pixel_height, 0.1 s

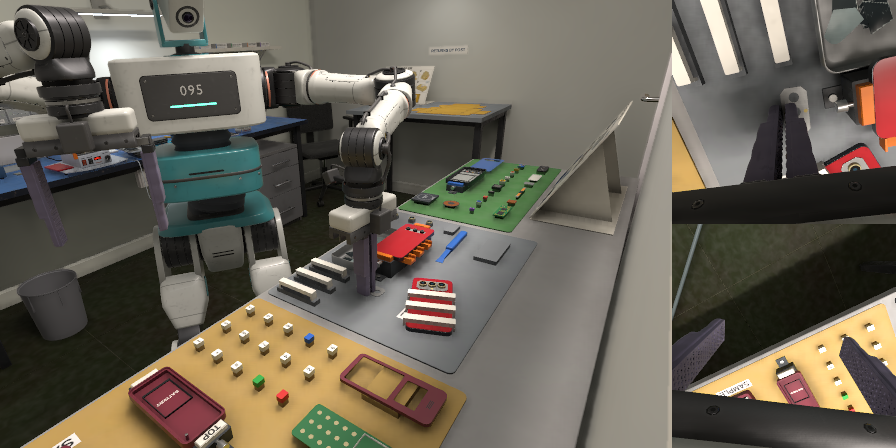R -342 226 536, 0 100 0, 96 0 29, 128. L 36 403 626, 1 100 0, 67 -1 74, 5. Camera 417, -2 40 92, 100 5 0

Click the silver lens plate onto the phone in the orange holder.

R111227190 L364288011499500500502
